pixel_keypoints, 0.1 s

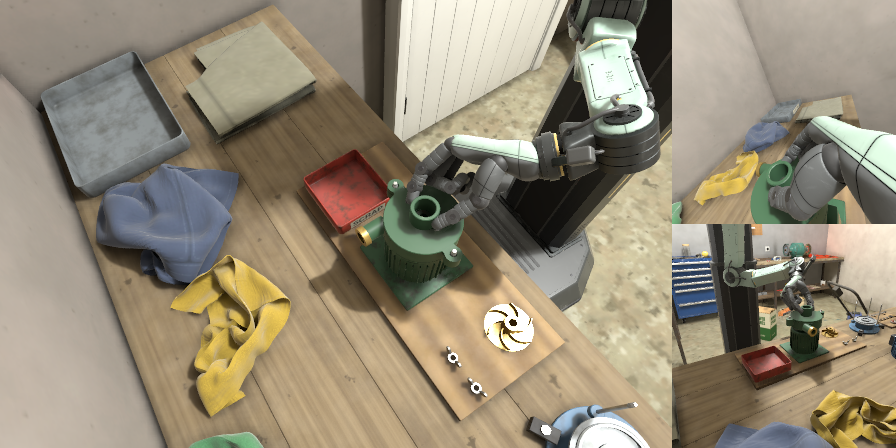R 139 -24 645, -61 73 32, -62 -69 39, 20, tips 20 30 148, 20 85 150, 8 52 78, -14 49 70. Camera 756, -8 -47 -88

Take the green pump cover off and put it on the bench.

R650375487597478492586461484t505540484i508459483m500500499r500501498
